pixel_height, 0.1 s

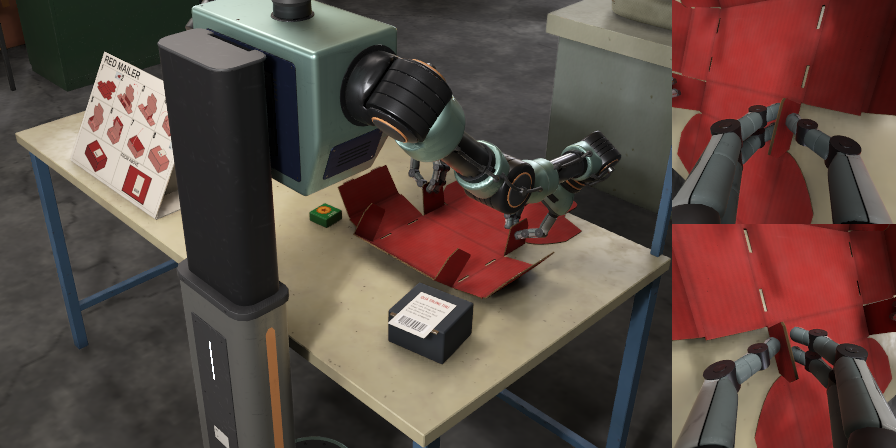R 361 984 1563, -58 80 12, -44 -44 78, 8, tips 0 -12 146, 12 14 146, -12 12 147. L 192 984 1752, 6 80 -59, -73 44 52, 2, tips 0 10 146, 12 -8 147, -12 -10 147. Base. Camera 1048, -1 52 85, 100 3 0

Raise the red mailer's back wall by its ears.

R517228063500500500492t500505500i500495500m500494500 L429186064500500500498t500497498i500503499m500504500 B500500500
